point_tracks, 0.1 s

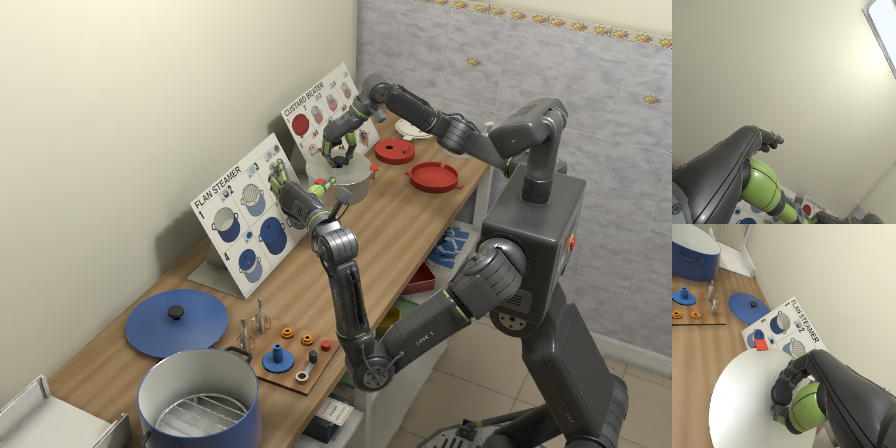R 8 -168 2135, 0 81 58, -98 13 -18, 17, tips 15 28 124, 23 63 125, 6 56 125, -10 43 56, -22 42 51. L -66 -109 1702, 14 -57 81, 96 28 4, 96, tips 15 12 123, 21 -106 124, 4 -106 125, -13 -107 122, -28 -104 102. Base. Camera 1400, 1 -81 -58
0: (338.0, 120.5, 2.065)
1: (344.6, 159.5, 2.138)
2: (331.3, 161.1, 2.131)
3: (0.015, 0.028, 0.124)
4: (0.023, 0.063, 0.125)
5: (0.006, 0.056, 0.125)
6: (-0.010, 0.043, 0.056)
7: (-0.022, 0.042, 0.051)
10: (294.3, 203.2, 1.605)
11: (330.3, 179.9, 1.705)
12: (278.2, 164.4, 1.700)
13: (0.015, 0.012, 0.123)
14: (0.021, -0.106, 0.124)
15: (0.004, -0.106, 0.125)
16: (-0.013, -0.107, 0.122)
17: (-0.028, -0.104, 0.102)
base: (0.000, 0.000, 0.000)

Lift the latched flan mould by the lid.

0: (338.2, 119.3, 2.063)
1: (342.0, 158.7, 2.135)
2: (334.1, 159.6, 2.131)
3: (0.016, 0.048, 0.118)
4: (0.022, 0.052, 0.121)
5: (0.005, 0.047, 0.120)
6: (-0.010, 0.043, 0.055)
7: (-0.021, 0.041, 0.051)
10: (294.4, 203.0, 1.605)
11: (330.4, 179.8, 1.705)
12: (278.3, 164.3, 1.700)
